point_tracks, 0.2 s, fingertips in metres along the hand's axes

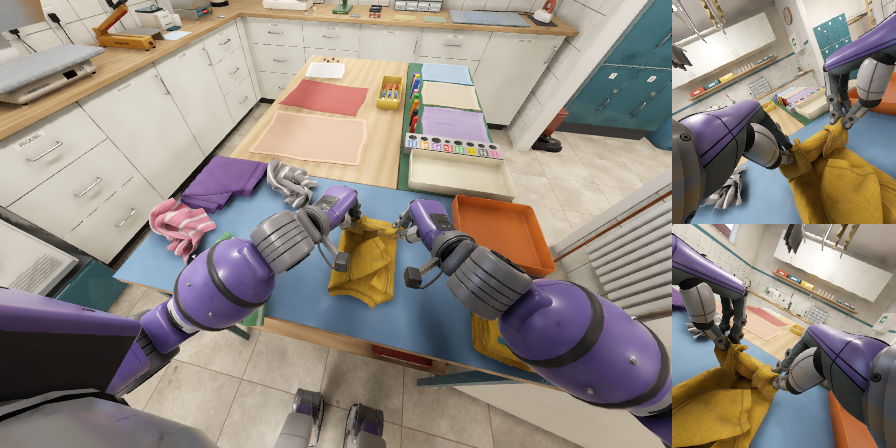R 143 7 488, -17 19 97, 2 -98 20, 0, tips 16 35 126, 25 49 125, 3 52 127, -13 47 121. L 39 -13 502, 33 28 90, -35 92 -16, 2, tips 15 -37 125, 21 -53 126, 4 -54 126, -13 -47 121. Base. Camera 501, 0 -60 -80
0: (433.7, 213.3, 0.372)
1: (400.8, 230.6, 0.486)
2: (400.5, 221.5, 0.490)
3 thumb: (0.016, 0.035, 0.126)
4 index: (0.025, 0.049, 0.125)
5 middle: (0.003, 0.052, 0.127)
6 ring: (-0.013, 0.047, 0.121)
10: (334.9, 196.4, 0.394)
11: (350.8, 221.6, 0.500)
12: (354.1, 212.5, 0.504)
13 thumb: (0.015, -0.037, 0.125)
14 index: (0.021, -0.053, 0.126)
15 middle: (0.004, -0.054, 0.126)
16 ring: (-0.013, -0.047, 0.121)
base: (0.000, 0.000, 0.000)

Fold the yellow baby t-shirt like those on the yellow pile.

0: (431.3, 230.2, 0.364)
1: (398.4, 241.2, 0.479)
2: (398.3, 231.9, 0.482)
3 thumb: (0.017, 0.062, 0.115)
4 index: (0.020, 0.036, 0.119)
5 middle: (0.004, 0.042, 0.122)
10: (330.1, 212.1, 0.385)
11: (348.2, 231.8, 0.493)
12: (351.1, 223.3, 0.496)
13 thumb: (0.018, -0.063, 0.115)
14 index: (0.020, -0.037, 0.120)
15 middle: (0.005, -0.045, 0.122)
